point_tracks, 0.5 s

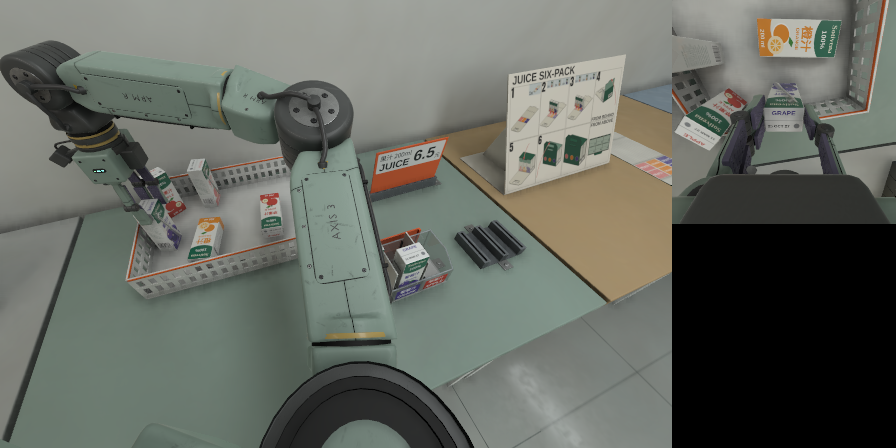R -380 -35 542, 0 67 74, 13 74 -66, 47. Base. Head 15 48. Camera 1322, 0 -67 -74
0: (110.1, 155.0, 0.453)
1: (152.4, 194.9, 0.565)
2: (141.2, 217.9, 0.520)
base: (0.000, 0.000, 0.000)
head: (0.260, 0.836)

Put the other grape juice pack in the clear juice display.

0: (105.7, 136.1, 0.425)
1: (150.0, 182.8, 0.534)
2: (140.9, 204.5, 0.493)
head: (0.260, 0.834)
